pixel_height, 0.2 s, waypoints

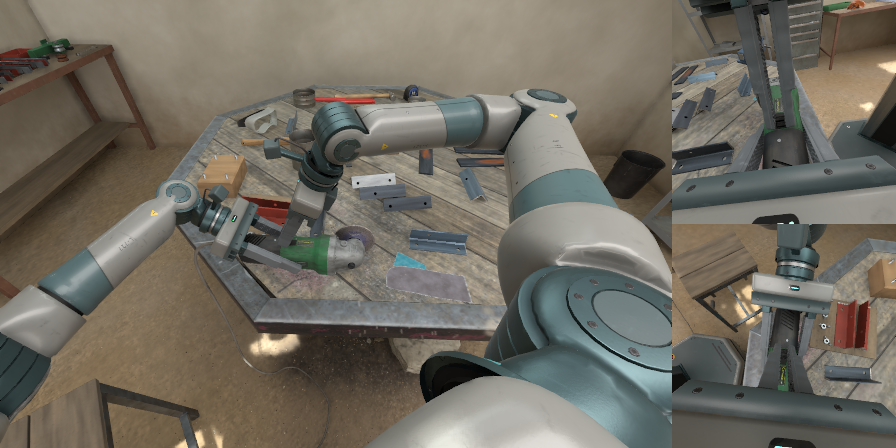R -103 442 416, -42 91 5, 11 0 99, 12. L -83 497 414, 86 51 -8, -10 0 -100, 60. Base. Head -39 44. Camera 603, 0 70 72, 100 0 0

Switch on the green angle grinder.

R286236162500500500488 L296253109500500498490
